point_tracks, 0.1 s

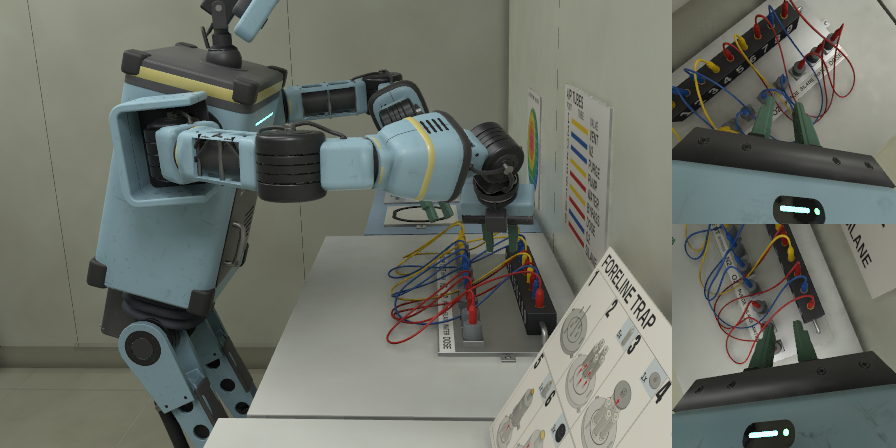R 277 32 1309, 21 67 72, 96 2 -30, 26. L 203 -20 1524, 35 91 -23, -85 21 -48, 26. Base. Camera 570, -5 -96 -26
0: (495.9, 192.7, 1.223)
1: (486.4, 242.0, 1.315)
2: (514.6, 242.7, 1.302)
10: (415.9, 158.0, 1.551)
11: (429.6, 215.1, 1.513)
12: (448.3, 210.2, 1.535)
base: (0.000, 0.000, 0.000)

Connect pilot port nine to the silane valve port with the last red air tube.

0: (469.7, 188.9, 1.221)
1: (460.5, 241.9, 1.308)
2: (488.6, 242.4, 1.296)
10: (409.5, 148.9, 1.608)
11: (419.1, 205.3, 1.576)
12: (438.2, 200.7, 1.595)
